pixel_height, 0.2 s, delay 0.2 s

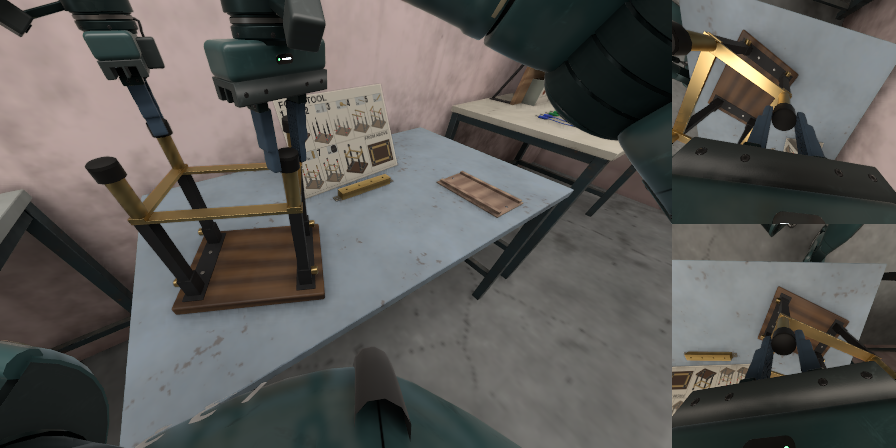R -66 134 283, 0 100 0, -71 0 -70, 31. L -302 131 400, 0 100 0, -51 0 86, 31. Base. Head 8 42. Camera 440, 0 67 74, 100 0 0

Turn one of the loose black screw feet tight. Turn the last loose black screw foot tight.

R285155306500523500494 L156122310500525500494 B500500500
